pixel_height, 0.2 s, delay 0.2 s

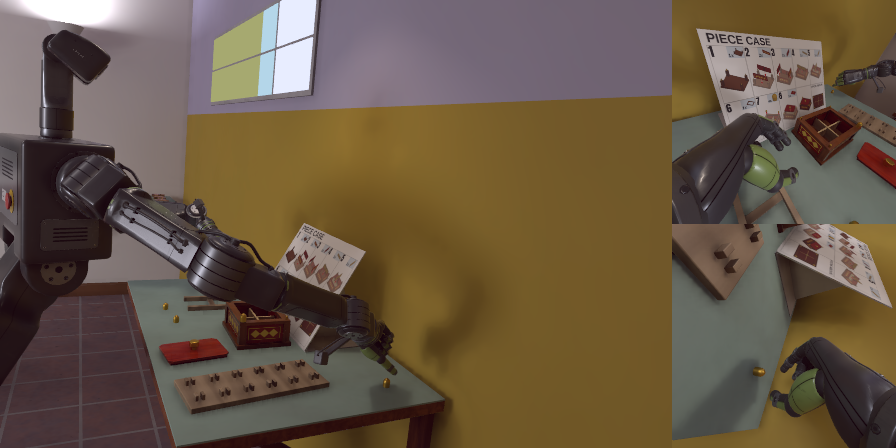R 165 479 1089, 69 70 17, -24 0 97, 18, tips 15 24 124, 16 70 126, 7 43 75, -10 40 66, -21 39 59. L -307 397 1521, 11 70 -70, -99 3 -13, 34, tips 15 -22 125, 23 -71 126, 6 -71 126, -10 -40 66, -22 -39 60. Base. Camera 535, 1 15 99, 100 -10 0

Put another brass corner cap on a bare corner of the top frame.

R387365052500500500501t500500500i500500500m500500500r500500500l500500499 L222264138500500500500t500501500i500500500m500500500r500500500l500500500 B500500500
